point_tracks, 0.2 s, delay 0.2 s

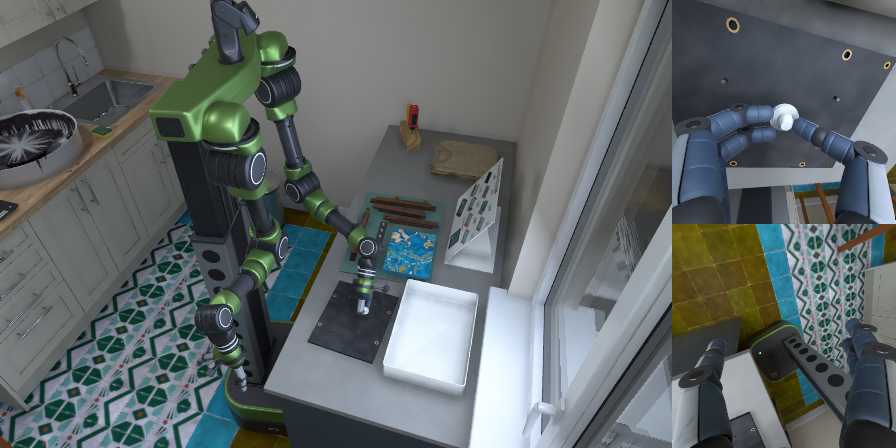R -328 433 1397, -31 67 67, -85 -52 12, 126, tips 0 -75 146, 12 74 147, -12 74 147. L 97 305 1713, -1 82 57, -28 54 -79, 15, tips 0 16 130, 12 -18 131, -12 -15 130. Base. Camera 1443, -3 -74 -67
0: (228.5, 352.0, 1.317)
1: (242.4, 386.7, 1.388)
2: (201.1, 358.7, 1.406)
3: (0.000, -0.075, 0.146)
4: (0.012, 0.074, 0.147)
5: (-0.012, 0.074, 0.147)
10: (363.8, 283.7, 1.645)
11: (361.3, 312.6, 1.699)
12: (363.7, 305.8, 1.727)
13: (0.000, 0.016, 0.130)
14: (0.012, -0.018, 0.131)
15: (-0.012, -0.015, 0.130)
base: (0.000, 0.000, 0.000)

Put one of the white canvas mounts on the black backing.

0: (228.5, 352.3, 1.317)
1: (242.4, 387.0, 1.388)
2: (201.1, 358.9, 1.406)
10: (358.9, 305.9, 1.587)
11: (356.9, 333.6, 1.647)
12: (358.4, 329.2, 1.663)
13: (0.000, 0.005, 0.124)
14: (0.012, -0.009, 0.127)
15: (-0.012, -0.006, 0.125)
